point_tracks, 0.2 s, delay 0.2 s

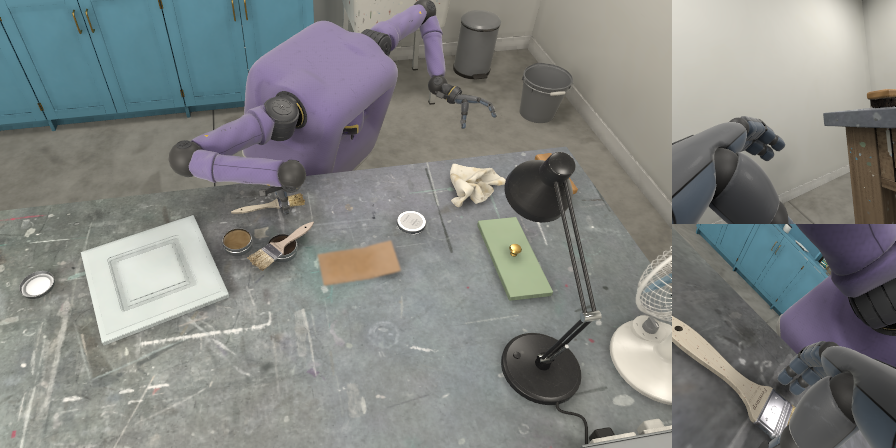R -151 -70 1569, 1 68 73, -25 -70 66, 65, tips 17 0 106, 26 80 107, 7 80 107. L 508 -370 1952, 32 95 -2, -87 30 39, 83, tips 17 15 102, 26 -96 105, 7 -96 105. Camera 2010, -1 -69 -73
0: (279.0, 166.9, 1.482)
1: (285.3, 208.8, 1.541)
2: (279.7, 188.8, 1.597)
3: (0.017, 0.000, 0.106)
4: (0.026, 0.080, 0.107)
5: (0.007, 0.080, 0.107)
10: (466.8, 87.4, 1.954)
11: (463.7, 124.5, 1.972)
12: (491.7, 113.7, 1.932)
13: (0.017, 0.015, 0.102)
14: (0.026, -0.096, 0.105)
15: (0.007, -0.096, 0.105)

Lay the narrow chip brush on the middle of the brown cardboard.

0: (279.0, 168.1, 1.485)
1: (284.7, 207.5, 1.551)
2: (280.4, 192.2, 1.594)
3: (0.017, 0.017, 0.106)
4: (0.026, 0.068, 0.106)
5: (0.007, 0.073, 0.107)
10: (466.8, 87.4, 1.954)
11: (463.7, 124.4, 1.972)
12: (491.7, 113.7, 1.932)
14: (0.026, -0.096, 0.104)
